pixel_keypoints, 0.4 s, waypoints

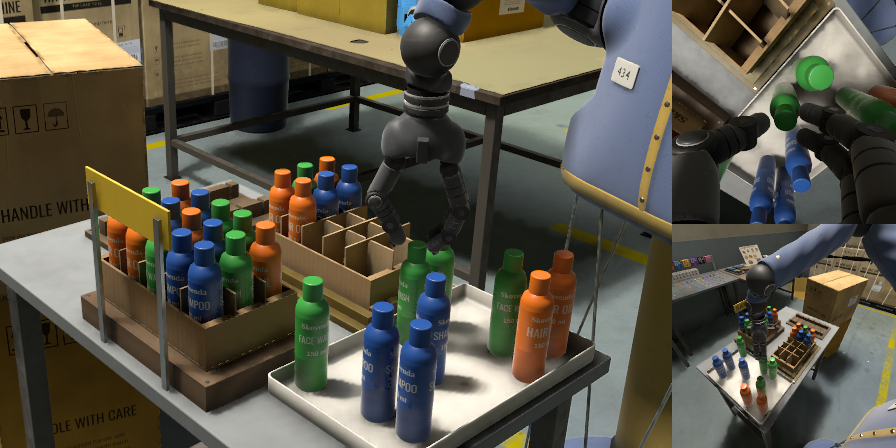R 114 13 1283, -3 91 41, 99 8 -10, 29, tips 0 -27 176, 15 25 178, -15 25 178. Base. Camera 706, 3 -91 -40

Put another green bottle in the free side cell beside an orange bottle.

R584410506562527506594531506t500500500i500500500m500499500 B500500500
